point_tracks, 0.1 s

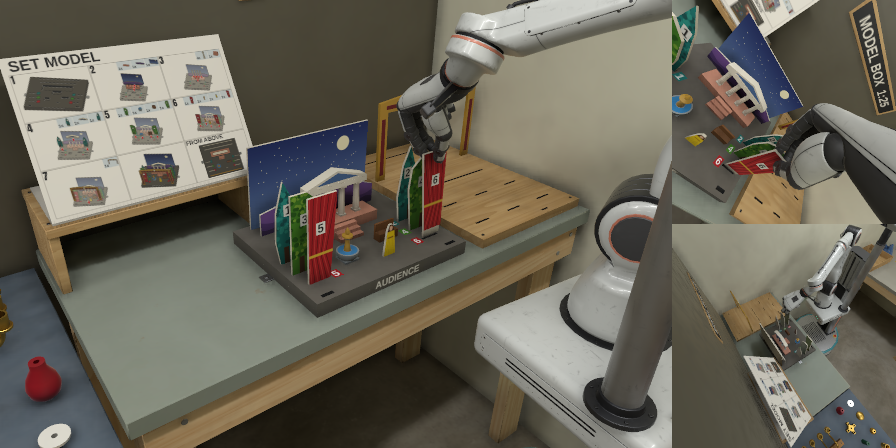R 192 -141 1126, 28 68 68, -62 -42 67, 0, tips 21 54 176, 33 76 178, 9 75 178, -14 61 80, -31 59 72. Base. Camera 1436, 1 -88 -48
0: (421.7, 101.0, 1.045)
1: (436.2, 152.9, 1.120)
2: (428.8, 149.6, 1.133)
3: (0.021, 0.054, 0.176)
4: (0.033, 0.076, 0.178)
5: (0.009, 0.075, 0.178)
6: (-0.014, 0.061, 0.080)
7: (-0.031, 0.059, 0.072)
base: (0.000, 0.000, 0.000)

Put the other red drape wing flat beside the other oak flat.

0: (421.8, 102.4, 1.046)
1: (436.2, 154.1, 1.120)
2: (428.8, 150.8, 1.134)
3: (0.022, 0.067, 0.172)
4: (0.032, 0.071, 0.175)
5: (0.008, 0.069, 0.175)
6: (-0.015, 0.062, 0.079)
7: (-0.030, 0.059, 0.072)
